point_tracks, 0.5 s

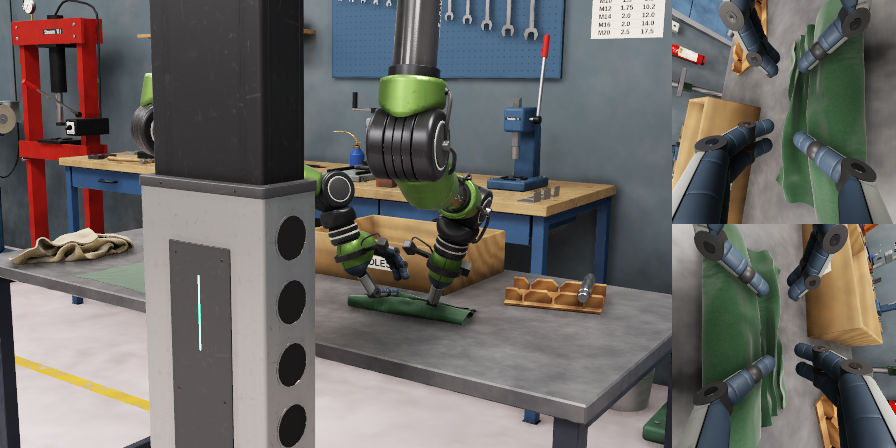R 199 126 1654, -2 48 88, 35 -82 45, 21, tips 0 -18 145, 12 20 147, -12 20 147. L 120 118 1700, 70 55 45, -35 82 -45, 21, tips 0 19 145, 12 -19 146, -12 -19 146. Base. Camera 458, 0 -99 -17
0: (445.1, 260.7, 1.549)
1: (433.4, 296.4, 1.645)
2: (439.6, 278.6, 1.664)
3: (0.000, -0.018, 0.145)
4: (0.012, 0.020, 0.147)
5: (-0.012, 0.020, 0.147)
10: (353.7, 249.7, 1.646)
11: (391.4, 290.4, 1.691)
12: (398.0, 273.1, 1.709)
13: (0.000, 0.019, 0.145)
14: (0.012, -0.019, 0.146)
15: (-0.012, -0.019, 0.146)
base: (0.000, 0.000, 0.000)

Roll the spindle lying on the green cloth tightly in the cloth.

0: (454.3, 258.9, 1.586)
1: (442.1, 294.8, 1.681)
2: (448.7, 275.7, 1.701)
3: (0.000, -0.022, 0.146)
10: (363.8, 247.8, 1.682)
11: (400.2, 288.4, 1.726)
12: (407.1, 270.1, 1.746)
13: (0.000, 0.022, 0.146)
14: (0.012, -0.020, 0.146)
